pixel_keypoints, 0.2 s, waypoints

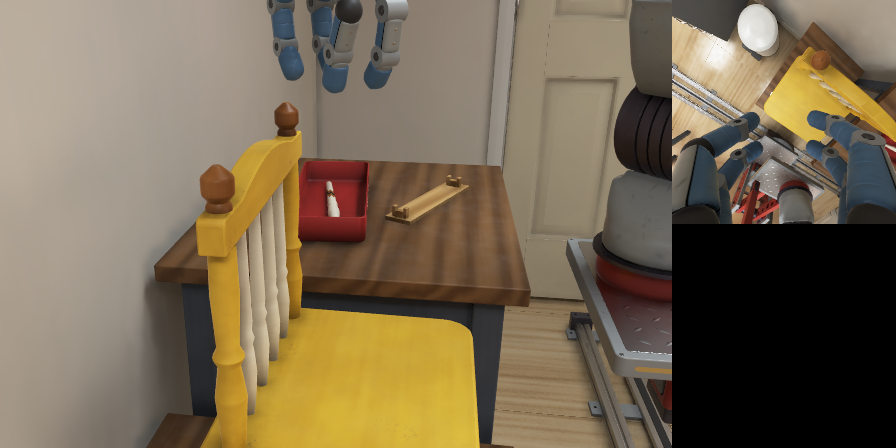R -2 -125 549, 0 93 36, -50 -31 81, 49, tips 18 -33 147, 18 33 146, -18 33 147, -18 -33 147. Base. Camera 1191, 0 -93 -36

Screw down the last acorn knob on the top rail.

done
